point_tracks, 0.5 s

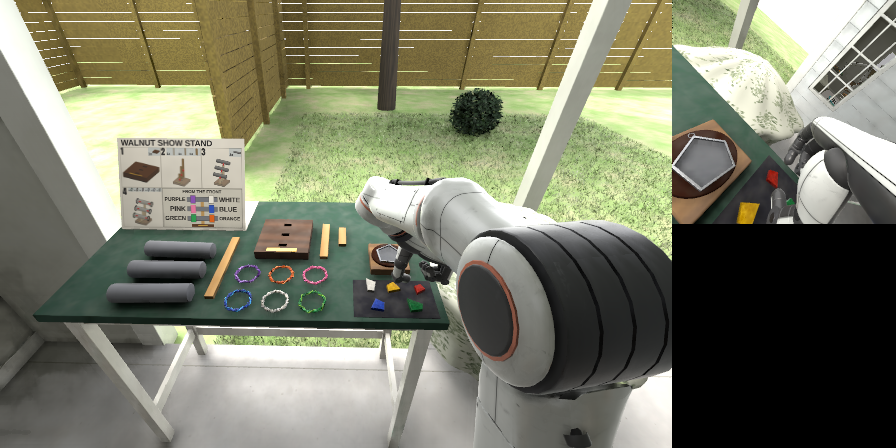R 214 143 786, -1 83 56, 98 -10 16, 27, tips 22 30 159, 24 96 157, 9 62 106, -14 57 94, -31 55 85. Base. Camera 618, 0 -81 -58
0: (426.6, 241.6, 0.718)
1: (409.7, 279.8, 0.782)
2: (427.0, 277.4, 0.790)
3: (0.022, 0.030, 0.159)
4: (0.024, 0.096, 0.157)
5: (0.009, 0.062, 0.106)
6: (-0.014, 0.057, 0.094)
7: (-0.031, 0.055, 0.085)
base: (0.000, 0.000, 0.000)

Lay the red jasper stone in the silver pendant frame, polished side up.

0: (428.2, 245.7, 0.727)
1: (413.3, 283.0, 0.792)
2: (427.1, 279.8, 0.801)
3: (0.023, 0.036, 0.155)
4: (0.024, 0.093, 0.157)
5: (0.009, 0.062, 0.105)
6: (-0.015, 0.057, 0.094)
7: (-0.030, 0.055, 0.084)
